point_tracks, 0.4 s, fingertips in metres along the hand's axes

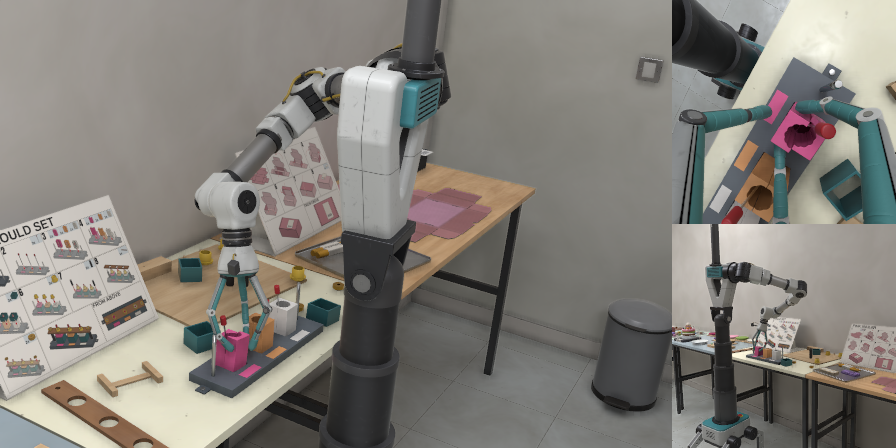R -190 244 1679, 3 99 10, -87 -2 49, 39, tips 0 -23 197, 24 8 197, -28 9 198. Base. Camera 1705, 9 -93 -35
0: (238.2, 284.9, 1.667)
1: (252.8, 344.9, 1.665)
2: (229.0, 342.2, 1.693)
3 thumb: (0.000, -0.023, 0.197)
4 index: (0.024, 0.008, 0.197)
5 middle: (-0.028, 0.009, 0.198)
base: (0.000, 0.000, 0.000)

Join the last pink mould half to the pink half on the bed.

0: (238.0, 281.1, 1.663)
1: (250.0, 340.9, 1.664)
2: (231.8, 338.9, 1.686)
4 index: (0.015, 0.009, 0.196)
5 middle: (-0.015, 0.008, 0.196)
